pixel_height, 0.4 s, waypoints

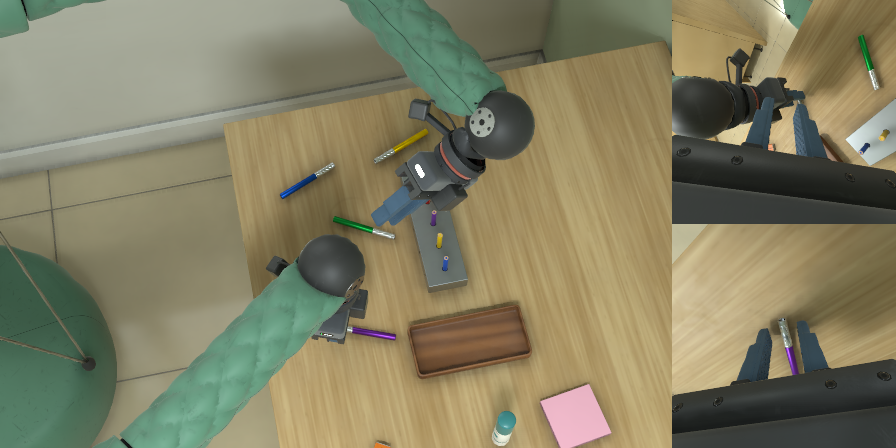R -59 1552 568, 0 100 0, 19 0 98, 30. L 18 1385 663, -68 68 -27, 58 73 37, 24. Camera 1576, -4 90 43, 100 4 0

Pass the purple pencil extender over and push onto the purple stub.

R336325013 L388214191
